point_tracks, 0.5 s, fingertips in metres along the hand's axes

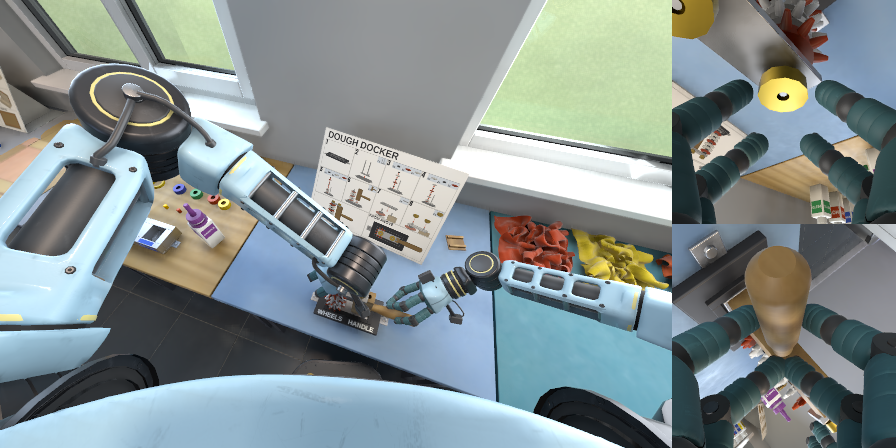R 149 213 586, -79 50 34, -26 23 -94, 20, tips 18 -20 131, 19 16 131, -19 6 130, -19 -5 131. L -10 119 548, -18 27 95, -86 42 -28, 35, tips 19 26 131, 19 -26 131, -19 -18 129, -19 19 129. Base. Camera 704, 0 -56 -83
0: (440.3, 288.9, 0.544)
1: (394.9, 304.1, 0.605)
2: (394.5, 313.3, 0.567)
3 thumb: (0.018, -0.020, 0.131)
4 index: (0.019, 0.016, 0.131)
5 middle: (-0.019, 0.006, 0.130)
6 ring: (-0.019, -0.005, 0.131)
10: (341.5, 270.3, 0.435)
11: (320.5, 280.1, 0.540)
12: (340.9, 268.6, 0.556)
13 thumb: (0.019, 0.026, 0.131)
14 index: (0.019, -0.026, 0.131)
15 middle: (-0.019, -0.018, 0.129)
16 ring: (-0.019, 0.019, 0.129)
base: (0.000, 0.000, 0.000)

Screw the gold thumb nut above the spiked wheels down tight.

0: (440.4, 289.0, 0.544)
1: (394.9, 305.8, 0.598)
2: (394.7, 311.6, 0.574)
3 thumb: (0.018, -0.011, 0.129)
4 index: (0.018, 0.002, 0.126)
5 middle: (-0.019, -0.006, 0.125)
6 ring: (-0.019, 0.006, 0.125)
10: (348.1, 254.0, 0.446)
11: (329.9, 292.2, 0.518)
12: (324.9, 269.2, 0.548)
13 thumb: (0.019, 0.025, 0.131)
15 middle: (-0.019, -0.025, 0.130)
16 ring: (-0.019, 0.026, 0.130)
